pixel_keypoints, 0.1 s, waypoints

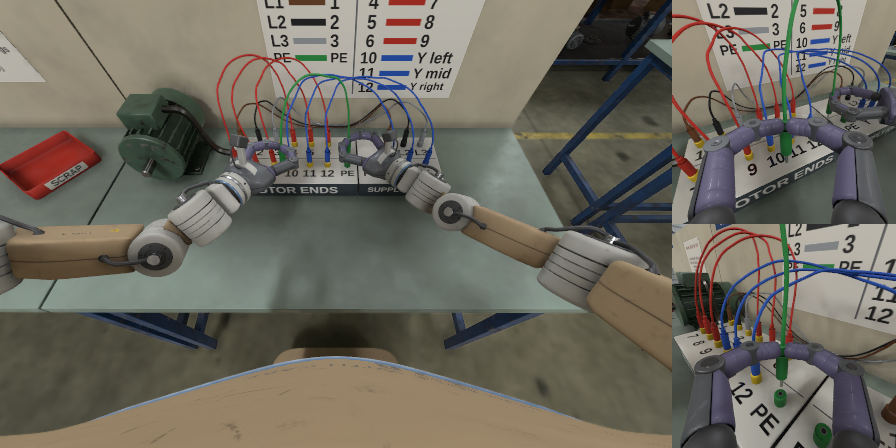R 26 -206 641, -67 -60 43, 74 -56 37, 1, tips 0 -11 130, 0 7 130. L -112 -165 561, 40 -66 63, 91 34 -23, 1, tips 0 10 129, 0 -7 130. Base. Head 0 57. Camera 566, 0 -54 -84

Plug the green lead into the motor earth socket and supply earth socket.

R547408499507372502512368498t500506497i500490495 L411428500449382501443380499t500494496i500510493 B500501500
